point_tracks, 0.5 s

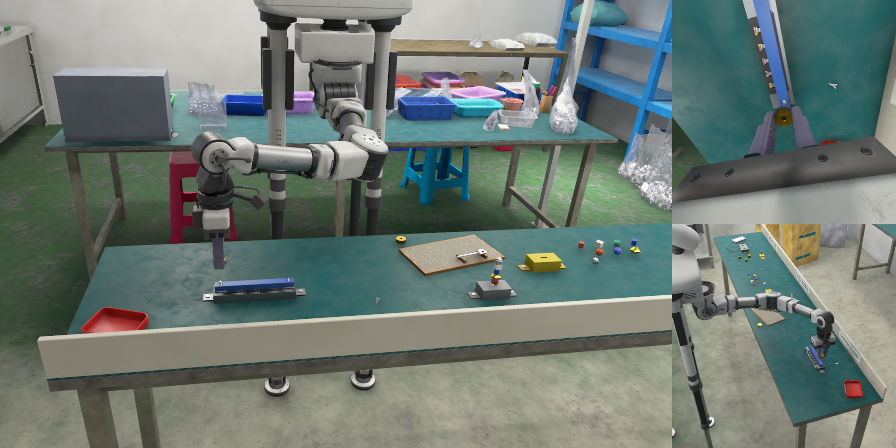R -234 70 1093, -4 90 44, 18 44 -88, 23. Base. Camera 1502, 4 -90 -44
0: (215.1, 203.3, 1.041)
1: (218.5, 252.8, 1.113)
2: (218.3, 263.4, 1.074)
base: (0.000, 0.000, 0.000)

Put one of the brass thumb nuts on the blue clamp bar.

0: (216.7, 219.2, 1.057)
1: (218.2, 268.0, 1.124)
2: (221.0, 277.1, 1.093)
